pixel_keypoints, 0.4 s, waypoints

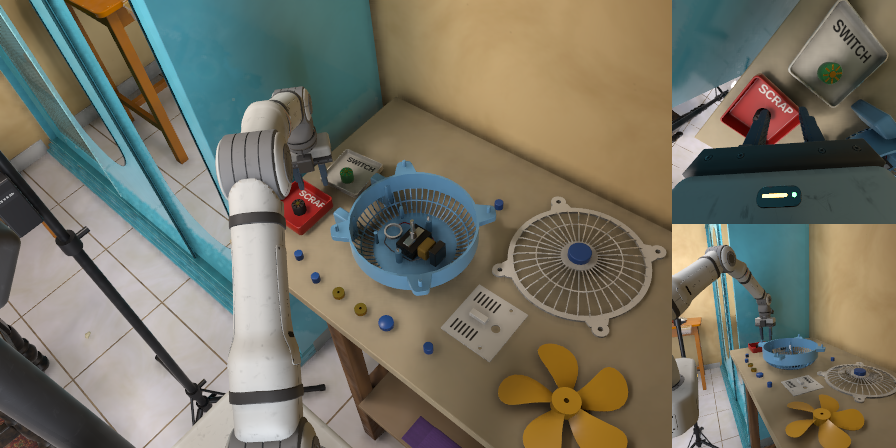R -51 -95 1403, 16 60 78, 98 -17 -7, 42. Camera 1095, -16 -61 -78

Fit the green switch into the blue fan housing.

R491351509489403516513414501
